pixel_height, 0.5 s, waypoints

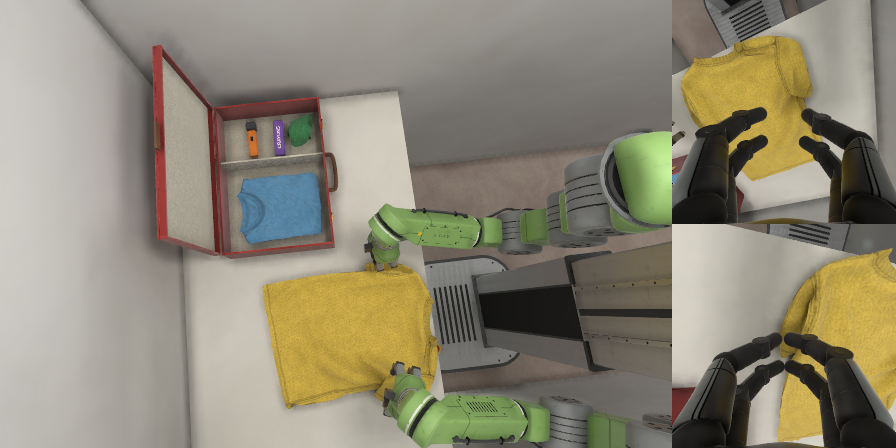R 117 1181 140, 1 99 -16, 26 -16 -95, 1, tips 19 -9 145, 18 8 145, -18 8 145, -18 -7 146. L 137 1043 -176, -4 100 3, -27 2 -96, 38, tips 18 26 147, 18 -27 147, -18 -27 147, -18 27 147. Base. Camera 1257, -1 98 19, 100 1 0

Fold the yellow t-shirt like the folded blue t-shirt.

R377260039499507498499t500515495i500480492m500480492r500521492 L396383219505465496499t500500500i500501500m500501500r500500500 B500500500
